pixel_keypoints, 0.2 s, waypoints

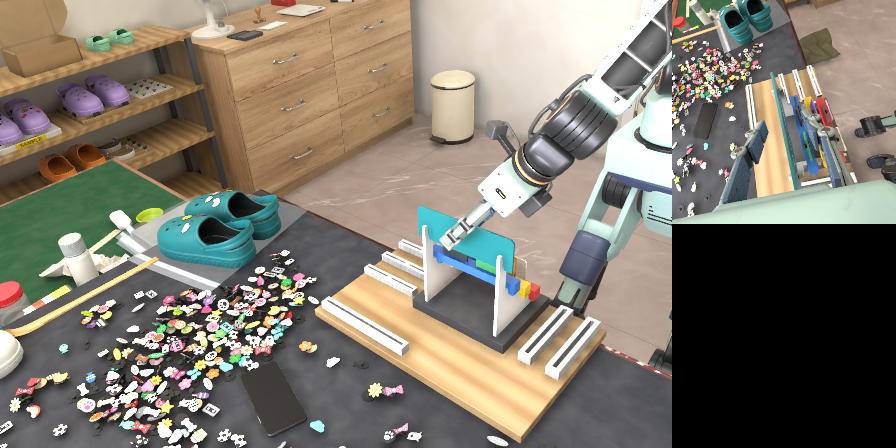R 215 8 942, -33 47 82, 71 -45 55, 60. Base. Camera 771, -11 -83 -54

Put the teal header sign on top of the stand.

R670446494 B500500500
